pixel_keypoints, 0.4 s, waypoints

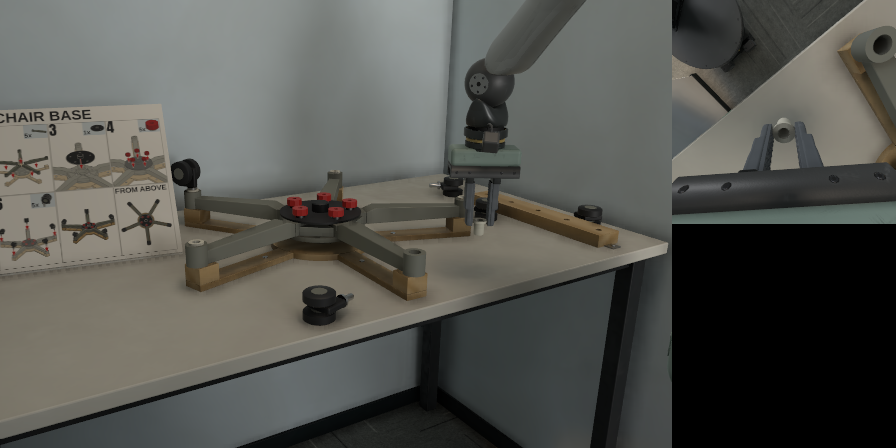R 241 -10 1093, 0 95 30, -100 -2 4, 24. Camera 427, 1 -95 -30

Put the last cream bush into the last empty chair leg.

R597378440599490445587491438
